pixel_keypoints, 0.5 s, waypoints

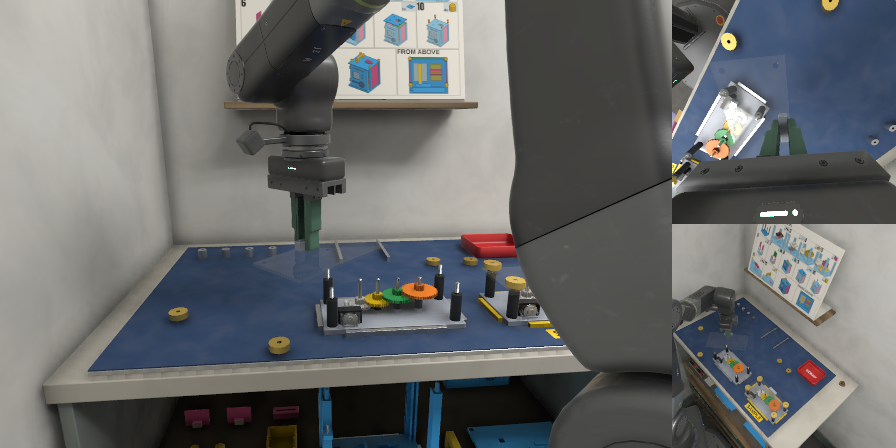R -43 23 605, 0 97 25, -75 -17 65, 11. Base. Camera 1074, 0 -97 -25

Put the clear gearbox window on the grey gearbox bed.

R526400474528530476523524475 B500500500
